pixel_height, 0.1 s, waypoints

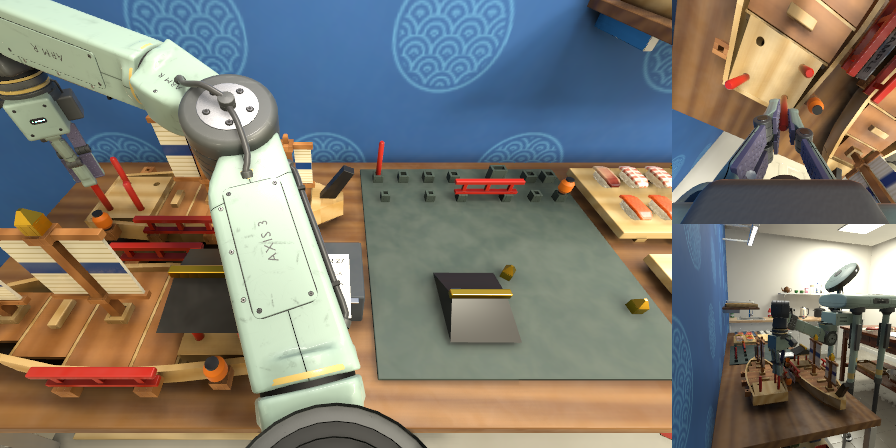R -434 339 450, -1 100 2, 49 2 -87, 9. Base. Head 0 46. Camera 490, 0 72 70, 100 0 0

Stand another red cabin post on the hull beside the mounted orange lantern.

R090179137499499500491 B500500500 E503499
